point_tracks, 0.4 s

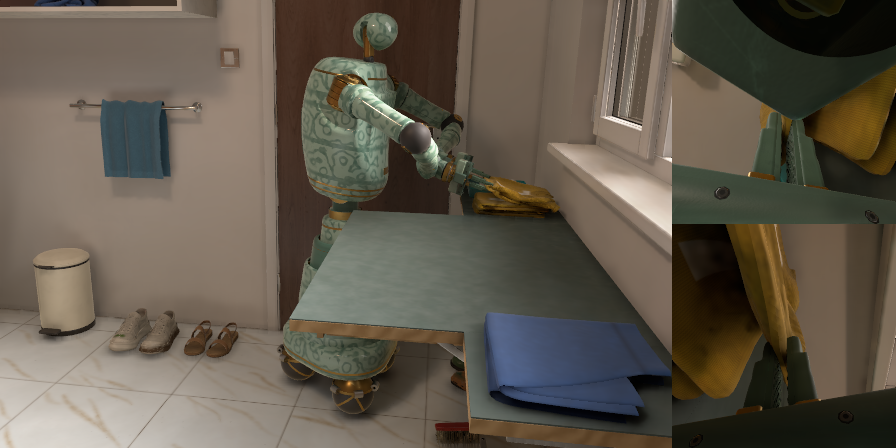R 502 -121 2033, 89 36 -27, 29 -92 -28, 7. L 525 -160 2173, 83 39 -40, -29 91 29, 7. Base. Camera 1289, 1 -97 -26
0: (453.3, 173.6, 2.066)
1: (486.3, 189.9, 2.037)
2: (489.3, 182.2, 2.030)
10: (453.7, 165.5, 2.221)
11: (483.4, 181.0, 2.176)
12: (486.1, 174.0, 2.169)
base: (0.000, 0.000, 0.000)

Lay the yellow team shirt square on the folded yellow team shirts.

0: (449.4, 178.2, 2.073)
1: (482.2, 194.5, 2.044)
2: (485.0, 187.5, 2.037)
10: (450.2, 169.7, 2.227)
11: (479.6, 185.3, 2.183)
12: (482.2, 178.8, 2.176)
